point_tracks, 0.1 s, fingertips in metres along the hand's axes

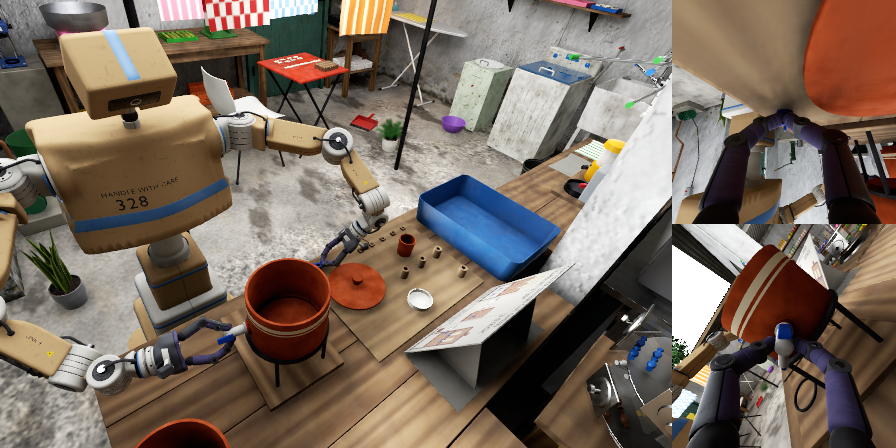R -243 247 800, 91 -26 32, 20 96 21, 14, tips 0 -15 145, 0 15 146. L -39 127 1194, -69 66 30, 30 64 -71, 0, tips 0 7 145, 0 -7 146. Base. Camera 907, 9 -75 -65
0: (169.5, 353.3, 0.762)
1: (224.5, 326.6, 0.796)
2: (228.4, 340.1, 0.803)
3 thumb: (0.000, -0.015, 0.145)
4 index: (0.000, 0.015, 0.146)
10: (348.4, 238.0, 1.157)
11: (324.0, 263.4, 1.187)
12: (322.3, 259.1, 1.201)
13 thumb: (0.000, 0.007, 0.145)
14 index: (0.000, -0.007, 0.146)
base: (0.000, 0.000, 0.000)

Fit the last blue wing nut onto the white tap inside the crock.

0: (170.0, 353.2, 0.762)
1: (225.7, 329.2, 0.798)
2: (228.0, 337.2, 0.802)
3 thumb: (0.000, 0.011, 0.132)
4 index: (0.000, -0.023, 0.124)
10: (348.5, 236.8, 1.154)
11: (324.1, 262.3, 1.183)
12: (322.4, 258.0, 1.197)
13 thumb: (0.000, -0.018, 0.129)
14 index: (0.000, 0.030, 0.120)
